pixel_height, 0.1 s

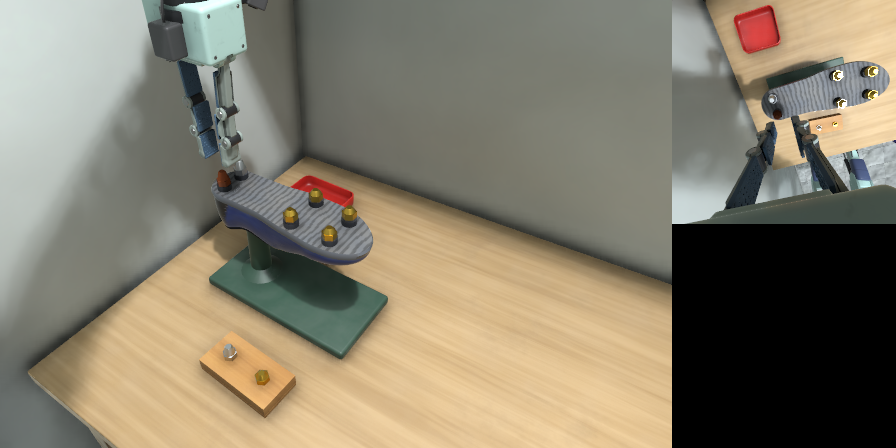R -157 326 551, 0 100 -1, 82 0 -57, 28. Base. Camera 580, -1 64 77, 100 1 0

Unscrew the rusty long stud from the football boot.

R217144254500500500500 B502506500
